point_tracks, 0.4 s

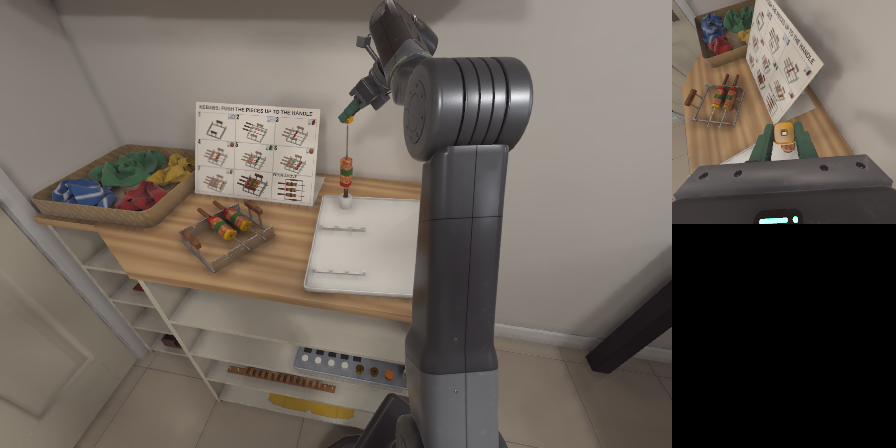R 30 -283 751, -57 36 74, 51 -54 67, 29. Base. Head 40 39. Camera 673, 0 -78 -63
0: (377.9, 80.5, 0.662)
1: (341.7, 116.8, 0.734)
2: (350.8, 111.3, 0.767)
base: (0.000, 0.000, 0.000)
head: (0.691, 0.681)

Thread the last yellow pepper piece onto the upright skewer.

0: (378.8, 80.1, 0.661)
1: (343.4, 115.9, 0.737)
2: (350.7, 111.5, 0.763)
head: (0.689, 0.681)
